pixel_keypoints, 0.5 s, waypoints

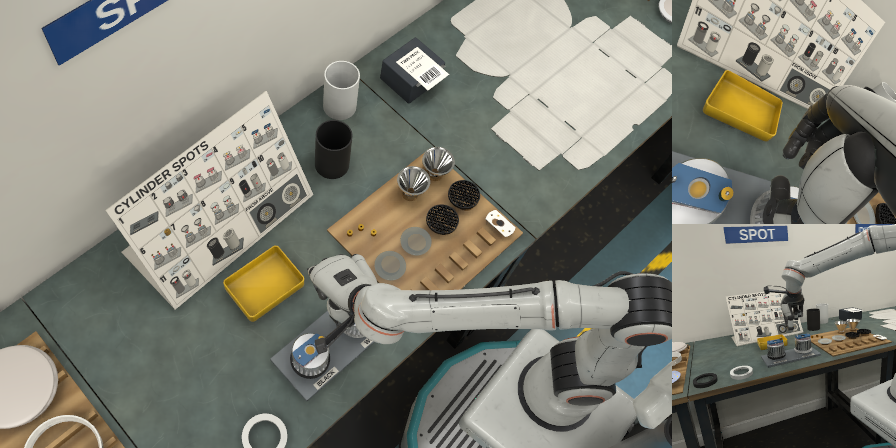R -12 169 1538, -4 45 89, -48 -79 37, 12, tips 24 42 155, 25 91 156, 9 62 105, -14 57 94, -31 56 84. Base. Camera 1566, 4 -45 -89

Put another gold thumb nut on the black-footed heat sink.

R516476588515523582510504582t500500500i500500500m500500500l500500500 B500500500
